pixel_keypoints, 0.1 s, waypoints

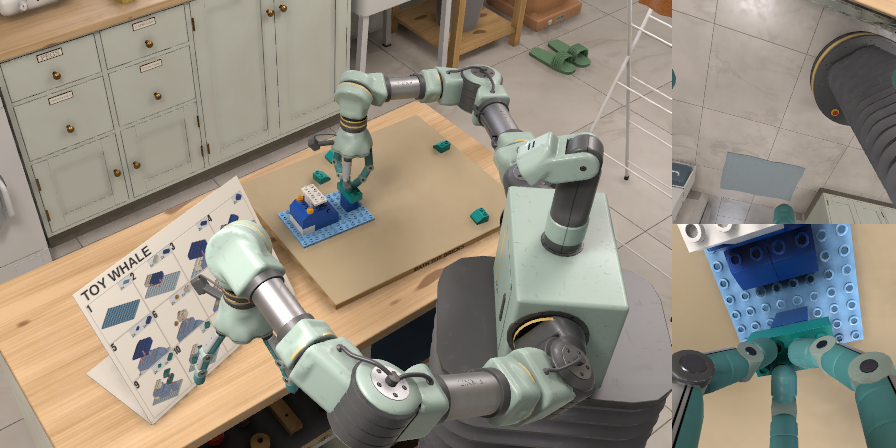R 32 -96 1954, -4 80 60, 25 -57 78, 10, tips 0 -14 147, 10 6 146, -11 6 146. L -134 211 1313, -1 73 68, 10 -68 73, 142, tips 0 82 147, 71 -41 147, -71 -41 147. Base. Camera 2253, 1 -73 -68

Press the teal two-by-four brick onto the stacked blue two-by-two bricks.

R515376504511448502514436505t500500500i502501501m499501501 L409624500 B500500500
